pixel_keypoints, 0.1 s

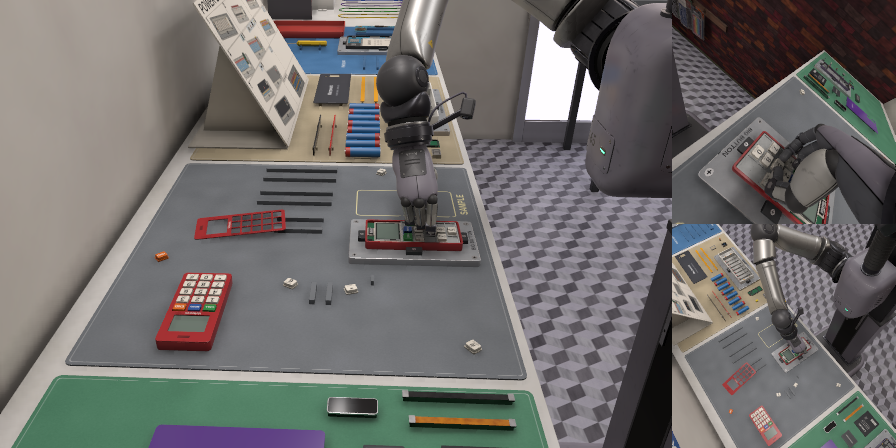R 131 3 875, 21 76 61, -7 64 -77, 3, tips 15 27 91, 15 49 92, 6 36 57, -8 35 50. Base. Camera 473, -1 -87 -50

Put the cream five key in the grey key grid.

R577405505591503502592516505t500502499i501498499m500500500r500500500
